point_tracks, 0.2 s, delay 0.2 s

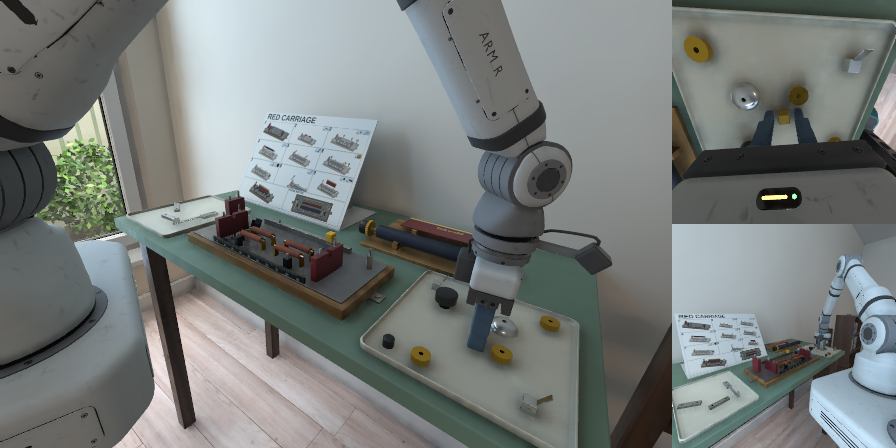R 196 148 425, -4 93 38, -48 31 -82, 29. Base. Camera 307, 4 -93 -37
0: (498.4, 253.5, 0.379)
1: (479.4, 320.7, 0.445)
2: (475.5, 342.1, 0.405)
base: (0.000, 0.000, 0.000)

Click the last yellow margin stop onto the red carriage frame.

0: (498.7, 253.4, 0.380)
1: (478.4, 326.6, 0.433)
2: (476.9, 335.4, 0.416)
